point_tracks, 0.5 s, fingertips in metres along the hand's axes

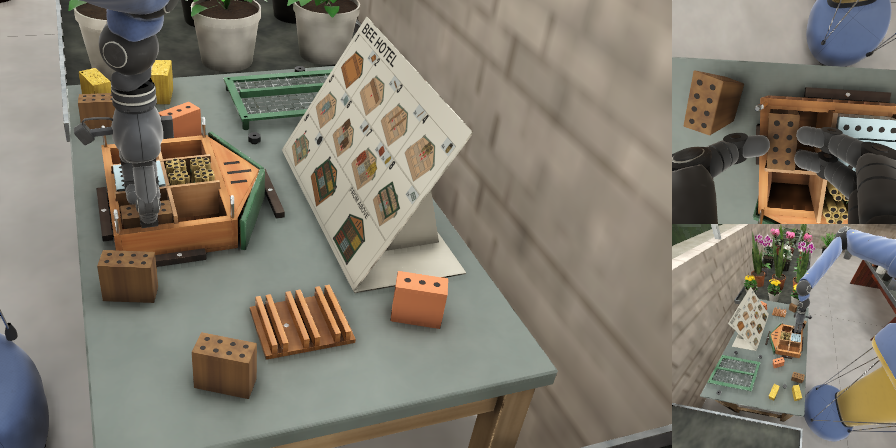R -292 -23 1132, -6 82 57, -31 -56 77, 30, tips 0 -28 160, 15 24 161, -15 24 161. Base. Camera 754, 7 -80 -60
0: (137.8, 139.4, 1.064)
1: (146.7, 217.2, 1.113)
2: (143.0, 199.5, 1.151)
3 thumb: (0.000, -0.028, 0.160)
4 index: (0.015, 0.024, 0.161)
5 middle: (-0.015, 0.024, 0.161)
base: (0.000, 0.000, 0.000)

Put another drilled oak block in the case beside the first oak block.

0: (142.0, 136.8, 1.039)
1: (151.1, 219.8, 1.082)
2: (146.7, 195.3, 1.134)
3 thumb: (0.000, -0.035, 0.159)
4 index: (0.015, 0.033, 0.161)
5 middle: (-0.015, 0.034, 0.160)
